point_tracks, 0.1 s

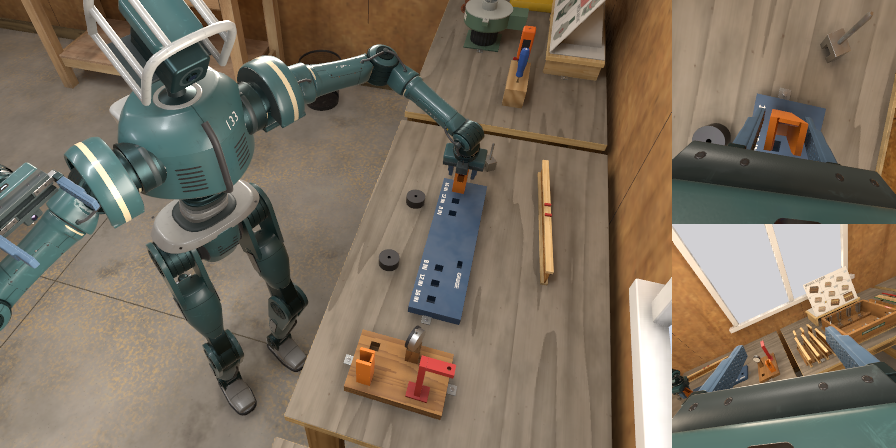R -417 9 778, 85 48 -21, -52 72 -46, 110. L 367 -149 1493, 15 36 92, 95 22 -23, 52. Base. Camera 1128, -4 -66 -75
0: (3.3, 191.8, 0.803)
1: (91.5, 199.0, 0.808)
2: (25.6, 261.2, 0.748)
10: (464.6, 151.9, 1.382)
11: (473.6, 174.3, 1.485)
12: (448.7, 169.5, 1.502)
base: (0.000, 0.000, 0.000)

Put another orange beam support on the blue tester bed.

0: (3.3, 191.8, 0.803)
1: (91.5, 199.0, 0.807)
2: (25.6, 261.2, 0.748)
10: (465.0, 145.7, 1.368)
11: (474.4, 169.0, 1.470)
12: (449.3, 164.5, 1.487)
